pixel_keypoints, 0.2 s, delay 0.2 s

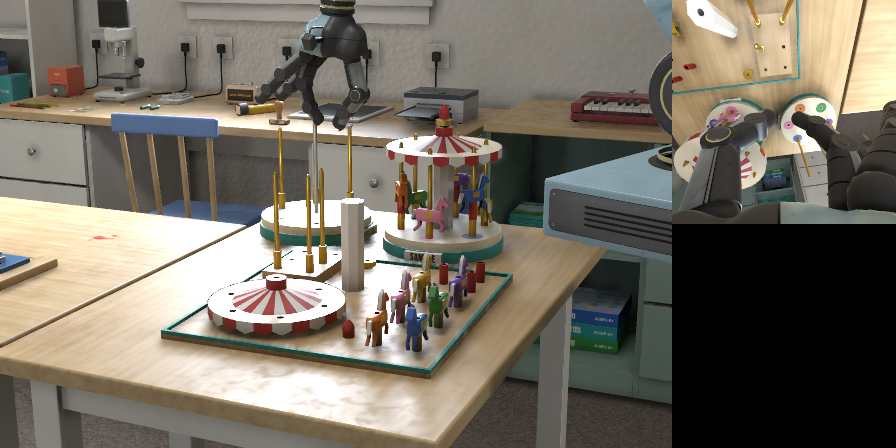R -13 -192 1880, -8 94 32, -85 -23 47, 20, tips 0 -23 176, 30 124 157, 0 21 178, -30 122 159. Base. Camera 575, -1 -97 -26

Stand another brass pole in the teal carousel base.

R489268460495378459473371460t500500500i500499501m500500500r500504496 B500500500
